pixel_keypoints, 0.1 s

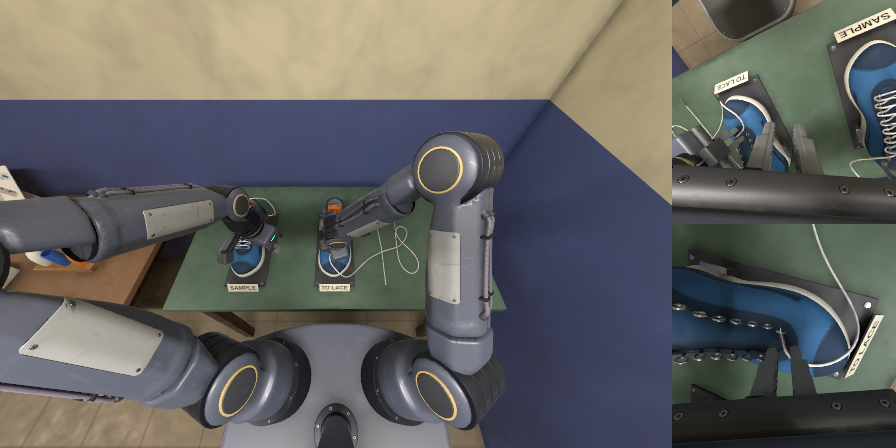R -7 86 774, -5 32 95, 32 90 -29, 13. L -176 63 626, 17 46 87, -88 -33 35, 20. Base. Head 0 54. Camera 803, 0 -59 -81

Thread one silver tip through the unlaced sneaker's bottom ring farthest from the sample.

R498525519496531516498544516 L415503500 B500500500
